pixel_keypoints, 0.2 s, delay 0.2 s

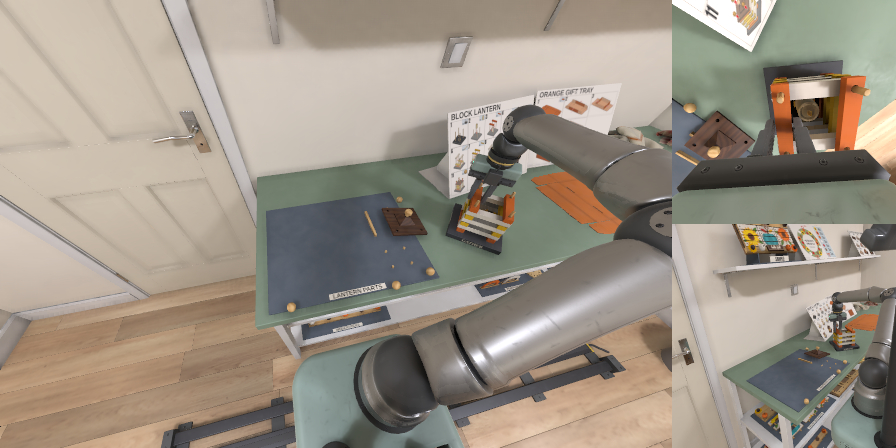R 431 -84 682, 0 65 76, 88 36 -32, 26. Base. Camera 588, 0 -66 -75

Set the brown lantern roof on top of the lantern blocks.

R667391459635442465652449464 B500500500
